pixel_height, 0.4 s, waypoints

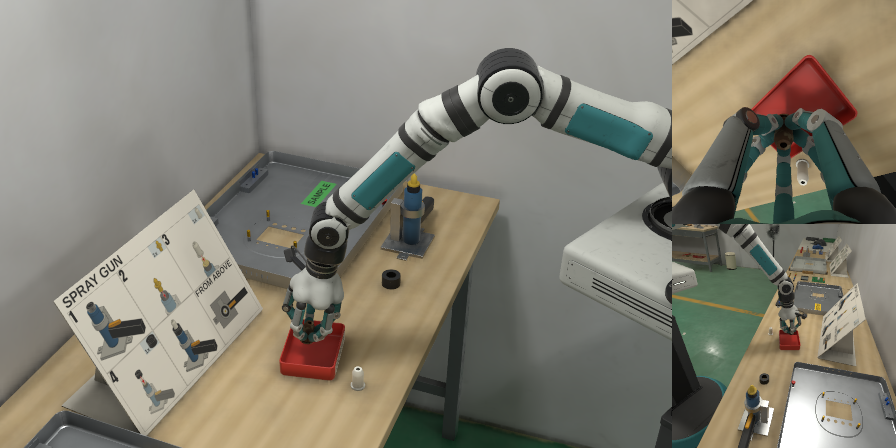R -62 1115 1352, -18 98 2, 94 18 -30, 16, tips 0 -16 146, 15 -5 145, 9 13 146, -10 13 145, -15 -5 146. Camera 1191, 0 54 84, 100 1 0

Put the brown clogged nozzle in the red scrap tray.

R307332069500500500486t500514492i482508489m489483488r512485489l520504488
